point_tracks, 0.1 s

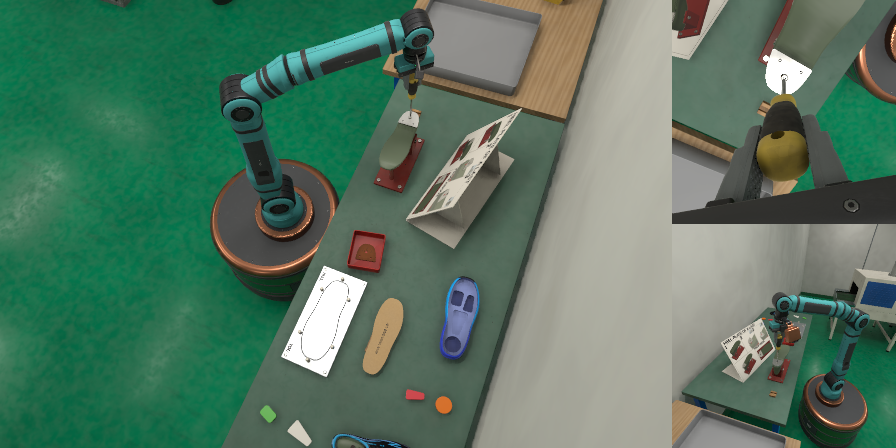R 242 -447 1587, 9 41 91, -94 33 -5, 31. Base. Camera 1588, -9 -43 -90
0: (413.4, 54.9, 1.478)
1: (419.0, 79.4, 1.588)
2: (403.9, 84.5, 1.585)
base: (0.000, 0.000, 0.000)

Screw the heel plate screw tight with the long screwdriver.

0: (413.7, 55.9, 1.482)
1: (416.6, 79.9, 1.594)
2: (405.9, 86.0, 1.587)
